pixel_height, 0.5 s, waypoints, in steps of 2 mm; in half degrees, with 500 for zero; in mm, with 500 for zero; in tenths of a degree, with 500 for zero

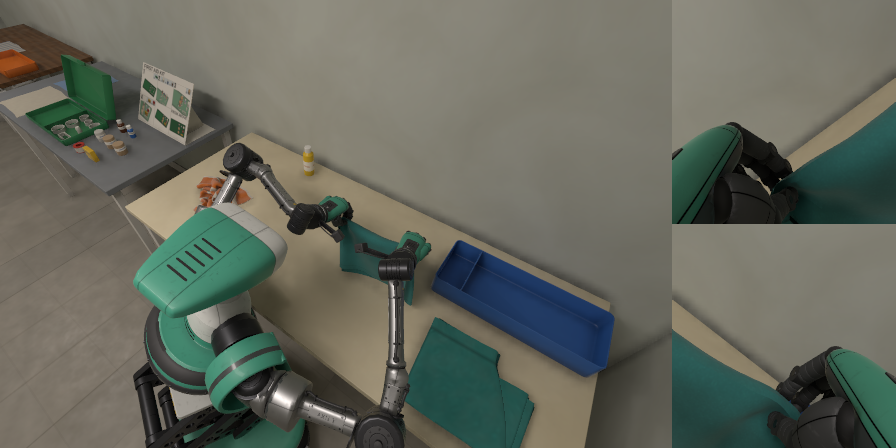R 213 741 568, 18 93 33, 47 -38 80, 1, tips 19 45 121, 23 62 126, 3 60 126, -13 53 122, -28 55 109. L 35 741 690, 23 93 29, -58 37 -73, 0, tips 18 -47 120, 22 -61 126, 5 -59 125, -12 -54 122, -28 -55 110. Base. Camera 1761, 1 74 68, 100 -1 0

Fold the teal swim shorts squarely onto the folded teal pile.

R411239535516500491499t502533479i496473488m502486493r500500500l500500500 L346207535515500489500t503469480i498526489m500512494r500500500 B500500500
